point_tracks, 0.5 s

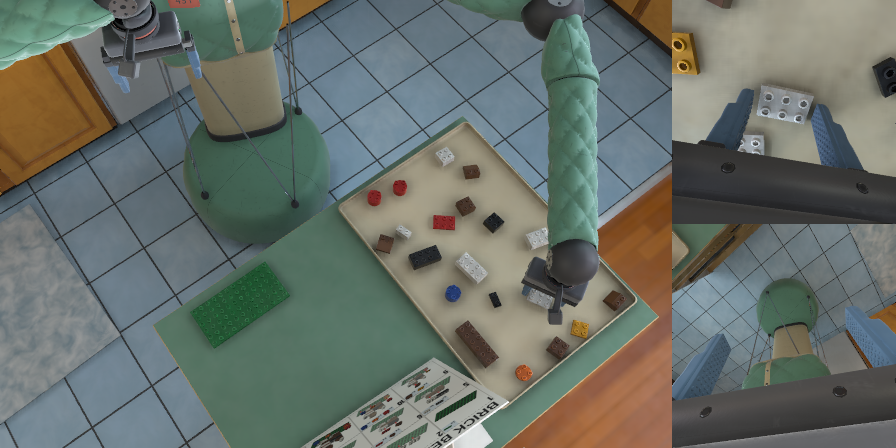R -291 -244 1085, 3 40 92, -97 22 -7, 110. L 427 150 1355, 3 40 92, -89 -41 21, 56. Camera 1335, -3 -40 -91
0: (137.8, 26.9, 0.975)
1: (198.3, 68.0, 1.089)
2: (120.6, 83.6, 1.081)
10: (557.4, 276.4, 1.245)
11: (523.5, 287.5, 1.363)
12: (558.4, 303.4, 1.347)

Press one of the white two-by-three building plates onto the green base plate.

0: (137.8, 26.9, 0.975)
1: (198.3, 67.9, 1.089)
2: (120.6, 83.6, 1.081)
10: (557.7, 276.3, 1.245)
11: (529.4, 289.9, 1.360)
12: (552.6, 300.5, 1.350)
